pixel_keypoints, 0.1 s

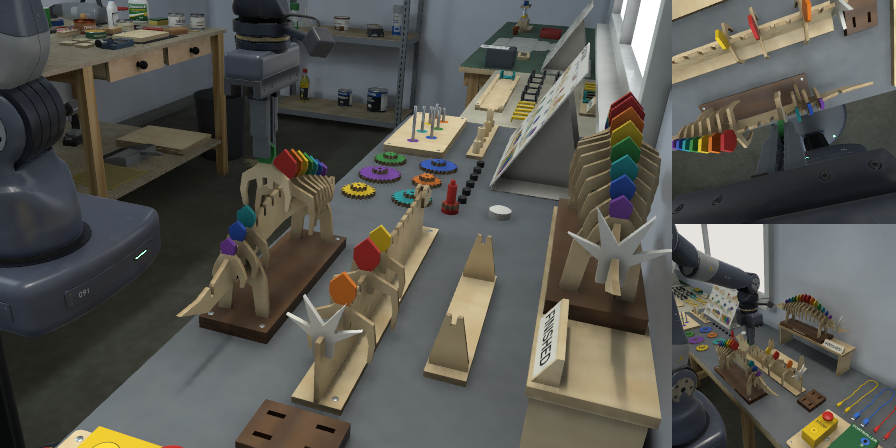R -89 -97 798, -4 91 41, -34 38 -86, 5. Base. Camera 491, 4 -91 -42

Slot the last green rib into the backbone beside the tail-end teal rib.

R416261521420400517414407523 B500500500
